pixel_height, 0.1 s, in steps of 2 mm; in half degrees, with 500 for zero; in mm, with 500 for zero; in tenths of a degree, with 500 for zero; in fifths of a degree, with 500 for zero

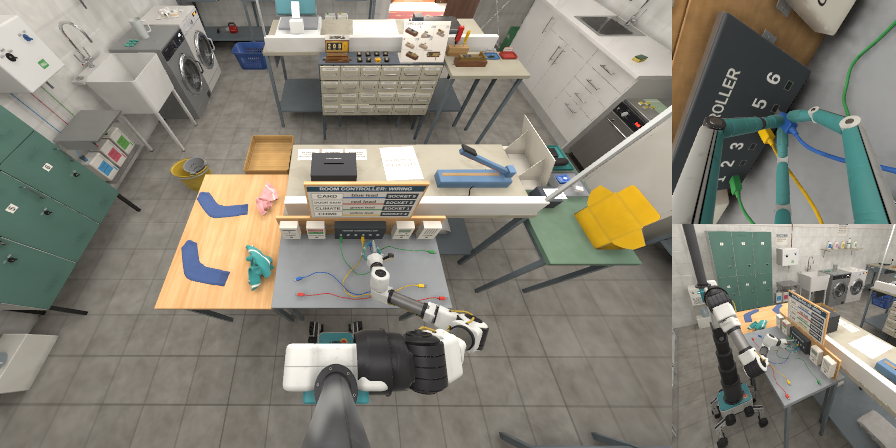R 183 1110 511, 0 55 84, 0 84 -55, 7, tips 0 -6 196, 11 4 198, -11 4 198. Base. Head 0 60. Camera 2020, 0 87 50, 100 0 0

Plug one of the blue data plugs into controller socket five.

R369241455498498500513t500509496i466491485m534490484 B500500500
